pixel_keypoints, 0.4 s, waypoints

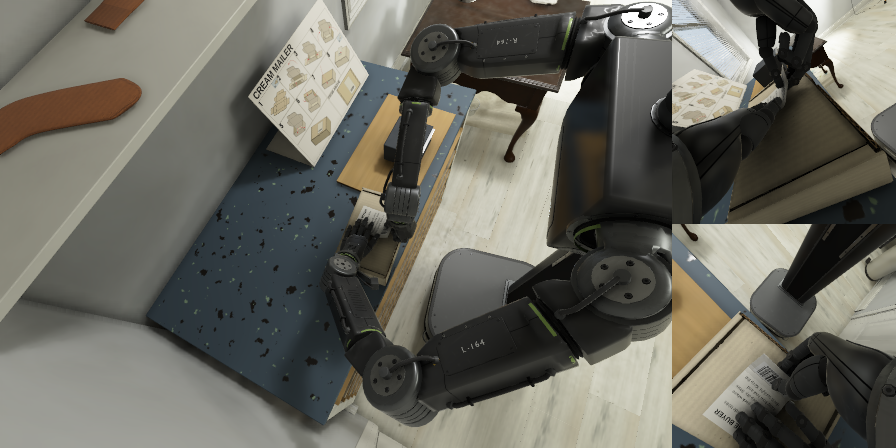R 143 5 928, -45 12 89, 80 49 34, 0, tips 12 32 104, 19 43 105, 5 42 105, -9 36 47, -18 35 43. L 74 82 956, 21 31 93, -23 94 -27, 28, tips 46 -87 62, 23 -122 79, 4 -133 80, -14 -124 78, -33 -102 73. Base. Camera 1759, -14 -40 -91

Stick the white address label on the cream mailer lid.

R582493500548497497557506502t500492500i500510500m500512500r500498502l501499501 L519525506524554505528534504t500500500i500503503m498507508r499505506l500500499 B500500500
